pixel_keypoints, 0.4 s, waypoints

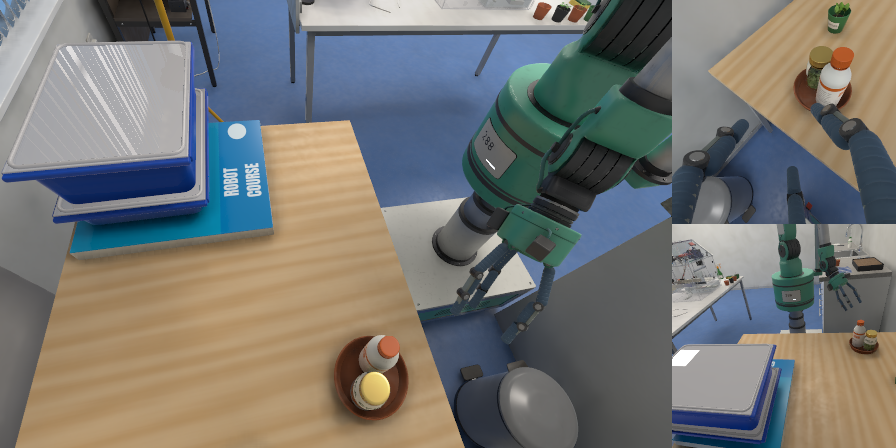R 254 162 546, -41 86 29, -89 -31 -34, 90. Camera 690, 10 -54 -84

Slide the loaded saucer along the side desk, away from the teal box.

R684547495665641494622622497
